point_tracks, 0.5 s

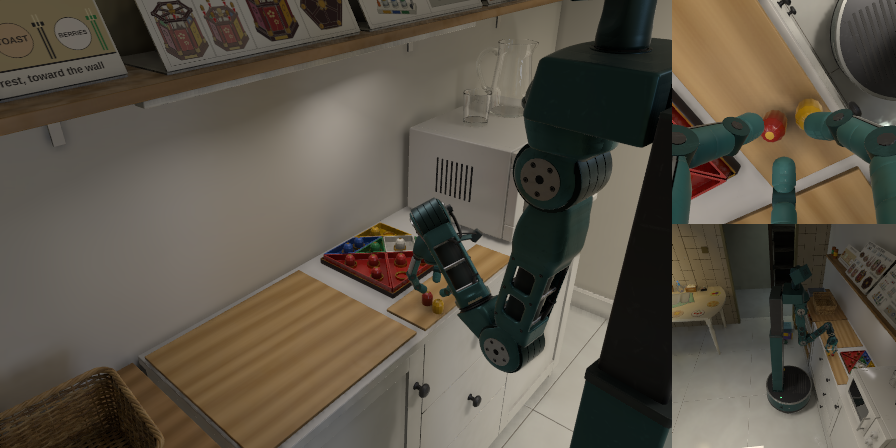R 221 137 1213, 8 81 58, -33 57 -75, 34, tips 0 -25 152, 22 13 153, -21 12 153. Base. Camera 1568, -4 -88 -47
0: (434.8, 241.7, 1.143)
1: (435.6, 276.2, 1.233)
2: (431.0, 291.9, 1.192)
3: (0.000, -0.025, 0.152)
4: (0.022, 0.013, 0.153)
5: (-0.021, 0.012, 0.153)
base: (0.000, 0.000, 0.000)

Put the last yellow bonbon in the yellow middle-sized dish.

0: (439.4, 246.9, 1.129)
1: (440.7, 281.2, 1.219)
2: (435.9, 297.4, 1.179)
4: (0.023, 0.013, 0.152)
5: (-0.022, 0.012, 0.153)
